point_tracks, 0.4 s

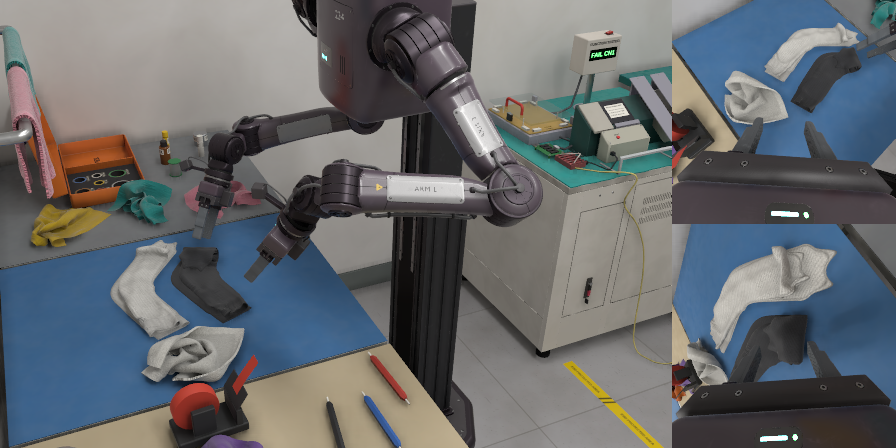R -314 23 1753, -27 96 2, 12 1 99, 66. L -146 79 1417, -54 61 58, 35 -47 81, 59. Base. Camera 1744, -1 -86 -50
0: (215.4, 183.6, 1.751)
1: (196.0, 232.6, 1.711)
2: (206.9, 232.6, 1.796)
10: (290.3, 226.5, 1.347)
11: (267.2, 254.1, 1.449)
12: (249.2, 275.4, 1.385)
base: (0.000, 0.000, 0.000)

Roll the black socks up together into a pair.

0: (220.6, 191.5, 1.781)
1: (199.5, 238.2, 1.738)
2: (210.2, 240.4, 1.815)
10: (290.1, 226.6, 1.347)
11: (267.1, 254.2, 1.449)
12: (249.2, 275.5, 1.385)
